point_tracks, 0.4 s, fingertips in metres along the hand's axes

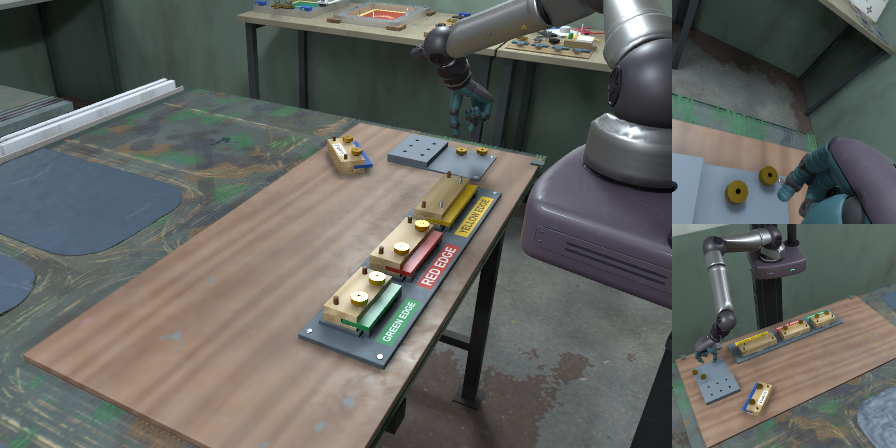R 298 -221 1428, -2 87 49, 82 -27 51, 19, tips 15 23 124, 15 71 125, 6 43 74, -10 40 66, -22 39 60. Base. Camera 602, 1 -87 -50
0: (469.9, 76.7, 1.370)
1: (457.3, 129.4, 1.418)
2: (469.5, 126.2, 1.438)
3 thumb: (0.015, 0.023, 0.124)
4 index: (0.015, 0.071, 0.125)
5 middle: (0.006, 0.043, 0.074)
6 ring: (-0.010, 0.040, 0.066)
7 little: (-0.022, 0.039, 0.060)
base: (0.000, 0.000, 0.000)

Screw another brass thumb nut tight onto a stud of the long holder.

0: (470.6, 86.6, 1.420)
1: (459.0, 137.2, 1.468)
2: (469.7, 133.6, 1.491)
3 thumb: (0.015, 0.022, 0.124)
4 index: (0.015, 0.070, 0.125)
5 middle: (0.006, 0.044, 0.074)
7 little: (-0.021, 0.039, 0.060)
